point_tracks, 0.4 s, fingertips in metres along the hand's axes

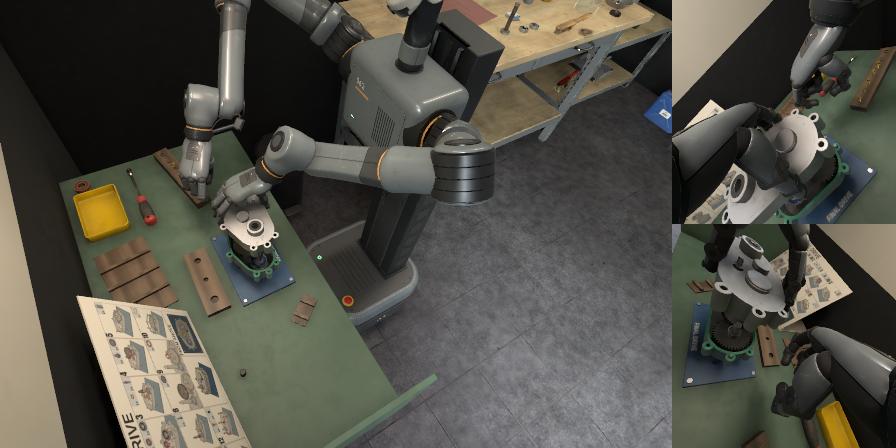R -332 -86 1030, -11 57 82, -15 80 -58, 14, tips 17 25 108, 26 67 109, 6 44 75, -13 40 67. L -216 -40 950, -11 57 81, 96 -16 24, 94, tips 17 4 124, 29 -109 121, 6 -105 125, -18 -103 122. Base. Camera 1807, 10 -57 -82
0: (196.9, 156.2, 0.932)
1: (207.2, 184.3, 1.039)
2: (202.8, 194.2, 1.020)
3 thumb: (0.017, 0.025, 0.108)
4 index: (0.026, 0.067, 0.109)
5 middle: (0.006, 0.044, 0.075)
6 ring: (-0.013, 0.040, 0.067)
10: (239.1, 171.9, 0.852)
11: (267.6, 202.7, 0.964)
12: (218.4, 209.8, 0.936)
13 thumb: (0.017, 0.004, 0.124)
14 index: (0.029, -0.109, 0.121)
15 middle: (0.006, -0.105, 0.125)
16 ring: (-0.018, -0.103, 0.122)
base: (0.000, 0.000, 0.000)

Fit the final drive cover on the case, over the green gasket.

0: (197.0, 156.1, 0.932)
1: (207.3, 184.1, 1.039)
2: (202.9, 194.1, 1.020)
5 middle: (0.006, 0.043, 0.074)
6 ring: (-0.013, 0.040, 0.066)
10: (240.5, 177.8, 0.867)
11: (264.9, 208.3, 0.977)
12: (222.7, 214.3, 0.952)
13 thumb: (0.019, -0.036, 0.124)
14 index: (0.029, -0.088, 0.126)
15 middle: (0.006, -0.089, 0.126)
16 ring: (-0.019, -0.096, 0.123)
